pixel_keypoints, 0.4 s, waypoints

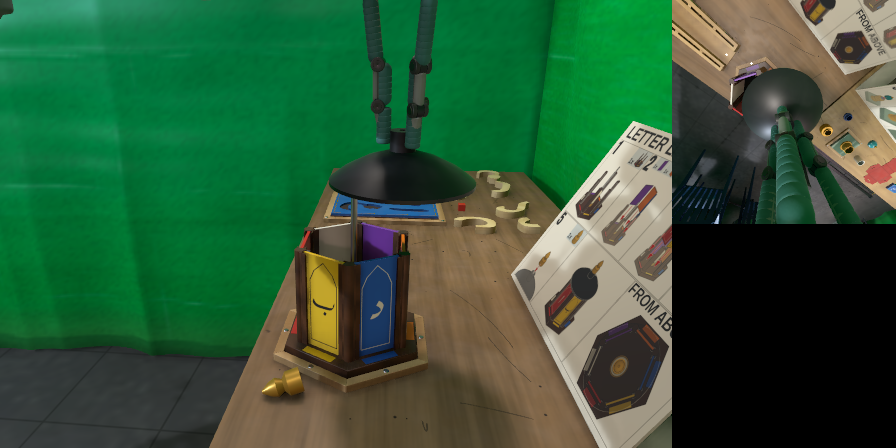R 72 -98 551, 0 93 36, 99 6 -16, 26. Base. Camera 383, 0 -94 -34

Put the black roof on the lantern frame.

R525189588515355577532356585 B500500500
